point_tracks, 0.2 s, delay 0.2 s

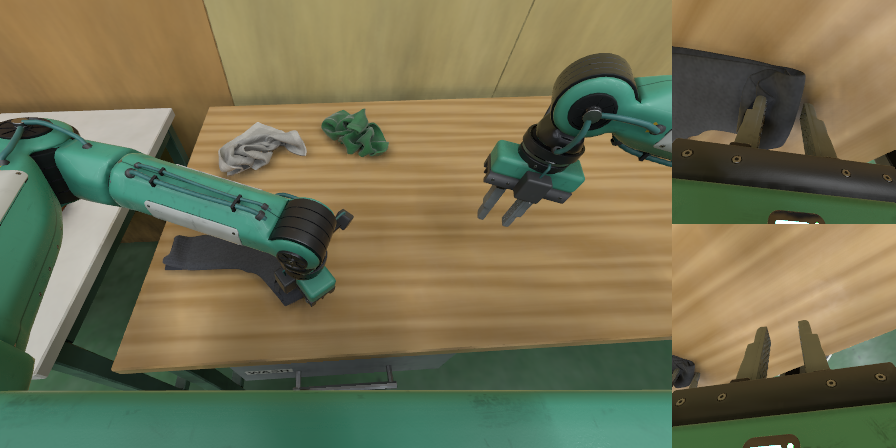R 268 -16 495, -8 61 79, 95 30 -13, 30. L -61 119 558, -9 51 85, 61 71 -36, 36. Base. Head 0 52. Camera 1333, 0 -61 -79
0: (540.0, 157.1, 0.401)
1: (479.8, 209.1, 0.499)
2: (510.2, 217.9, 0.492)
10: (302.7, 260.3, 0.456)
11: (311.2, 298.0, 0.548)
12: (294.4, 274.7, 0.568)
base: (0.000, 0.000, 0.000)
head: (-0.001, 0.907)

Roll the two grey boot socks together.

0: (539.7, 157.0, 0.401)
1: (479.7, 209.1, 0.499)
2: (510.1, 217.8, 0.492)
10: (303.2, 261.1, 0.459)
11: (308.4, 294.5, 0.555)
12: (295.6, 276.6, 0.570)
head: (-0.003, 0.907)
